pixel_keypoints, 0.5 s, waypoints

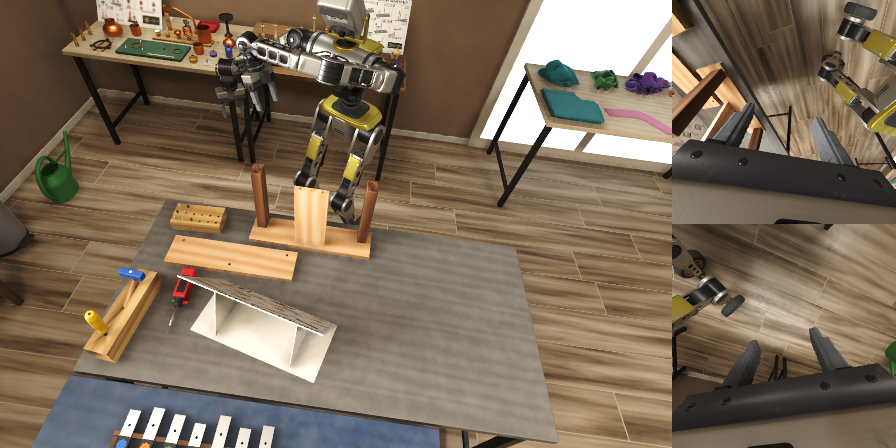R -444 -482 1637, -8 63 78, -89 31 -34, 66. L -253 -447 1389, 21 76 62, 58 -61 54, 76. Base. Camera 1921, 8 -62 -78

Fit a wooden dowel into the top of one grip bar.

R394296500407330500388336500 L420270500439310500422326500 B525501544
